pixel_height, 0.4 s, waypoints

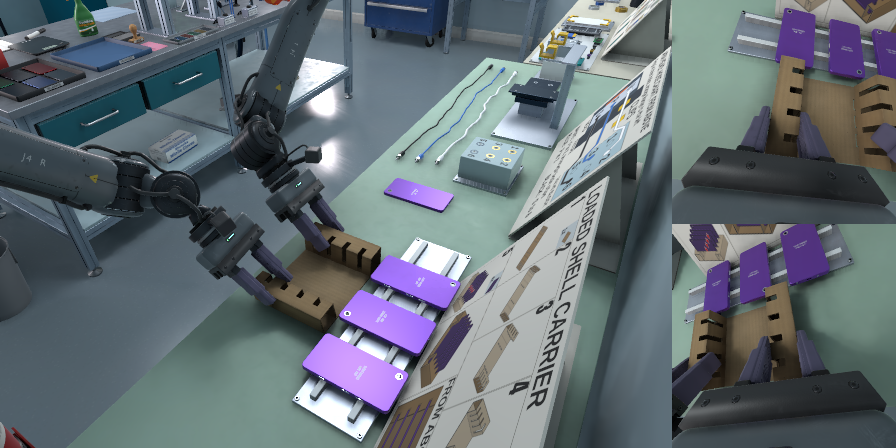R -114 541 521, 67 69 -27, -53 20 -82, 37. L -30 547 652, 60 71 -38, -54 0 -84, 39. Base. Camera 586, -2 62 78, 100 3 0

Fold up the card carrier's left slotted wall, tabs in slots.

R276285042492500506513 L327236037501500500494 B500500500
